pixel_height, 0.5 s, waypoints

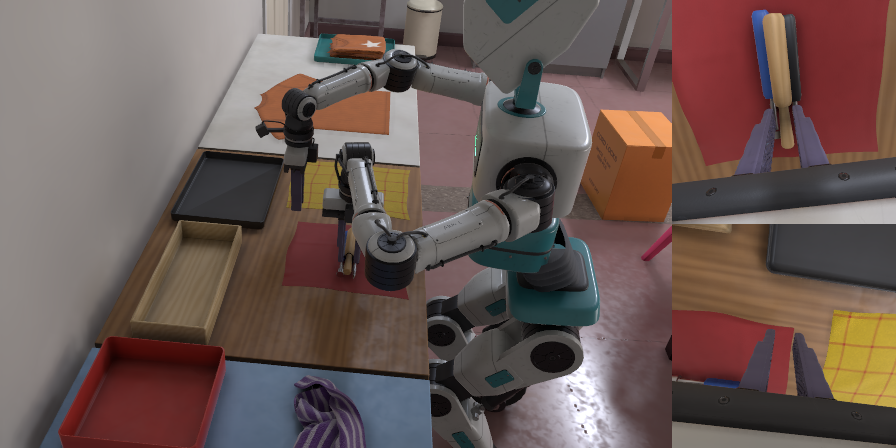R -49 893 1352, 0 100 0, 10 0 100, 24. L 76 927 1190, 0 100 1, 100 0 -6, 24. Base. Camera 964, 3 58 82, 100 -5 0

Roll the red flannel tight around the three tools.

L348250053500499500500 B500500500
